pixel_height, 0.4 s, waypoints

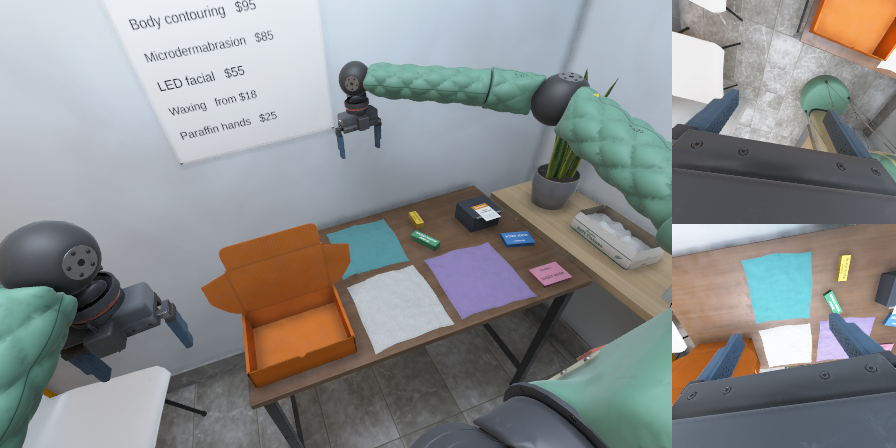R 22 463 916, 1 100 0, 92 0 38, 110. L -340 425 243, 0 100 0, 92 0 38, 110. Base. Camera 856, -7 64 77, 99 12 0

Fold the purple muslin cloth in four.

R361147395500500500500 L147353433500500500500 B492485500
